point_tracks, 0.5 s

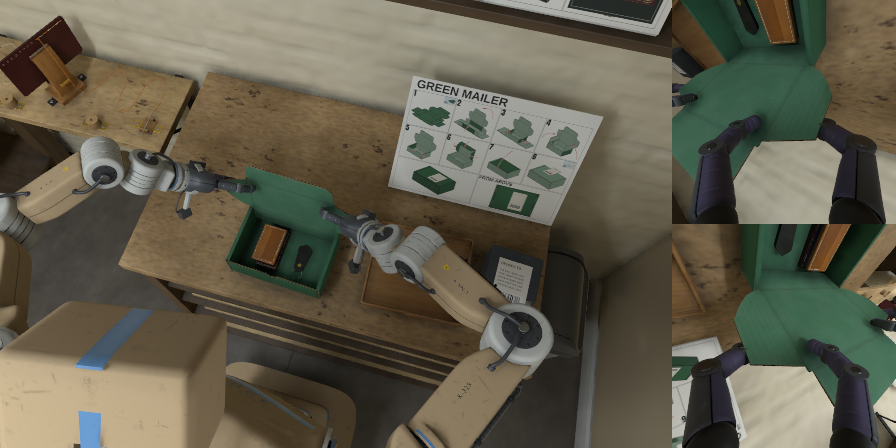R 11 -19 1136, -37 -27 89, -88 -21 -43, 54, tips 0 -36 146, 0 35 147. L -213 -88 1166, 66 4 75, -72 -27 64, 54, tips 0 36 146, 0 -35 147. Base. Camera 2073, 0 -40 -92
0: (363.2, 229.7, 1.029)
1: (354.9, 218.1, 1.152)
2: (325.1, 210.5, 1.120)
3: (0.000, -0.036, 0.146)
4: (0.000, 0.035, 0.147)
10: (192.7, 177.6, 1.076)
11: (229.4, 179.7, 1.190)
12: (249.4, 187.2, 1.142)
13: (0.000, 0.036, 0.146)
14: (0.000, -0.035, 0.147)
base: (0.000, 0.000, 0.000)

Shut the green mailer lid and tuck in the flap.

0: (350.7, 236.4, 1.025)
1: (343.0, 232.7, 1.150)
2: (322.9, 208.4, 1.122)
3: (0.000, -0.035, 0.146)
10: (197.0, 189.1, 1.068)
11: (230.1, 198.2, 1.185)
12: (252.2, 187.1, 1.142)
